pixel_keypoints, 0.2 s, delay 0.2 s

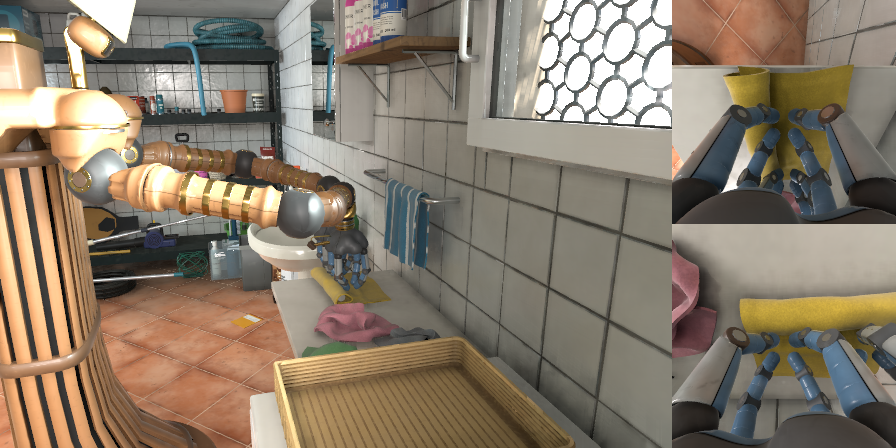R 44 184 1515, 9 96 27, 49 -28 82, 25, tips 0 -23 178, 23 0 179, 0 22 179, -22 0 179. L 4 154 1639, 9 96 27, 50 -28 82, 25, tips 0 22 179, 22 0 179, 0 -22 179, -22 0 179. Base. Camera 611, -1 -97 -25

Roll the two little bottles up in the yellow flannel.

R512532501510591498518582503t500501500i499500500m500501500r500500500 L498516501504562503497570498t500500500i500500500m500500500r500500501
